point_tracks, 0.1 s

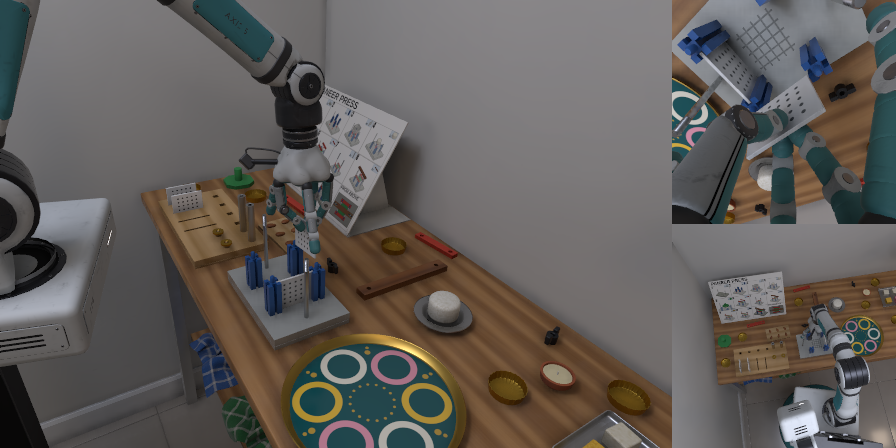R -57 -2 889, 2 90 44, 86 -24 45, 1, tips 0 -8 146, 90 -29 145, 5 6 149, -7 7 148, -98 -32 141. Base. Camera 1416, 3 -87 -49
0: (300.6, 159.6, 0.836)
1: (299.0, 223.3, 0.885)
2: (309.4, 220.5, 0.894)
3: (0.000, -0.008, 0.146)
4: (0.090, -0.029, 0.145)
5: (0.005, 0.006, 0.149)
6: (-0.007, 0.007, 0.148)
7: (-0.098, -0.032, 0.141)
base: (0.000, 0.000, 0.000)

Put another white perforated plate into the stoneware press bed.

0: (298.6, 163.2, 0.832)
1: (298.6, 225.5, 0.886)
2: (308.4, 222.6, 0.894)
3: (0.000, 0.001, 0.141)
4: (0.089, -0.029, 0.145)
5: (-0.004, -0.007, 0.140)
6: (0.001, -0.001, 0.141)
7: (-0.100, -0.032, 0.140)
